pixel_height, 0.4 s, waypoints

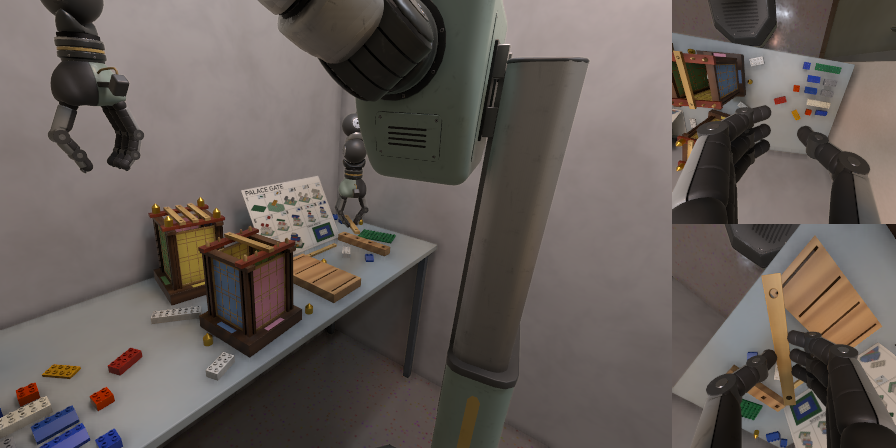R 67 390 1104, 0 100 -1, -99 0 -16, 14, tips 0 -17 145, 23 13 146, 0 14 146, -23 15 146. L -378 112 566, 0 100 1, -57 0 -82, 31, tips 0 25 145, 23 -23 147, 0 -23 147, -23 -24 147. Base. Camera 604, 1 34 94, 100 -4 0

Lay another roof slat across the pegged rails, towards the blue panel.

R319216259499467500487t500505498i500496499m500498499r500498500 L101159492500500500499t500501500i500501500m500501500r500500500 B500500500
